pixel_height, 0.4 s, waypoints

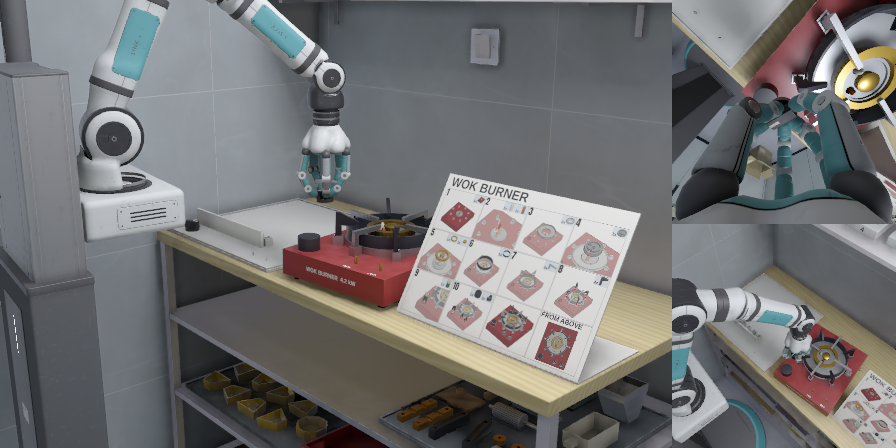R -25 427 1759, -1 100 1, 60 1 -80, 10, tips 0 -14 147, 22 -7 146, 6 10 146, -7 10 145, -26 -8 146. Base. Camera 626, 0 28 96, 100 1 0

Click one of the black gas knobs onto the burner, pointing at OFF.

R352209182500482500497t500522486i473506483m489476482r511479484l528507483 B500500500
